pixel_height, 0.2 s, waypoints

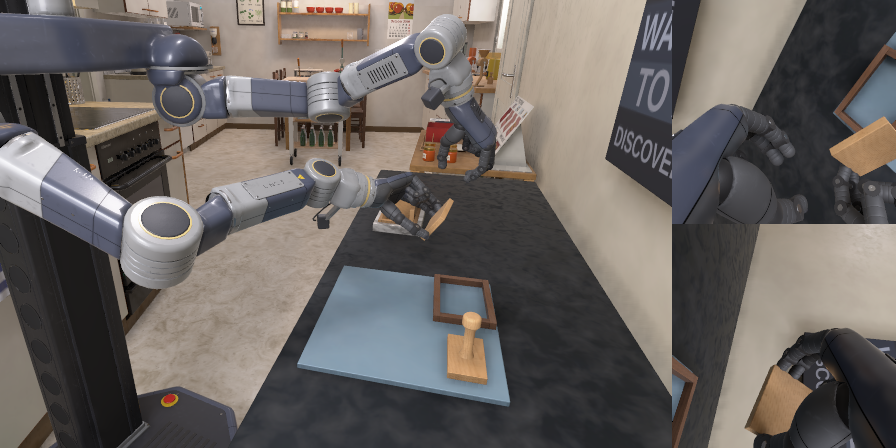R 186 315 776, 82 50 -28, 44 -24 86, 63, tips 15 7 125, 24 85 125, 6 85 125, -10 43 56, -22 42 51. L 235 215 801, -15 88 46, -91 -30 29, 37, tips 15 -21 125, 23 -73 125, 7 -73 126, -10 -40 66, -21 -39 59. Camera 477, 1 39 92, 100 -2 0

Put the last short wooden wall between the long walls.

R431212172490487492486t500518499i500491500m500492499r500499500l500500500 L459169263504489501501t500500500i500499500m500500500r500500500l500500500
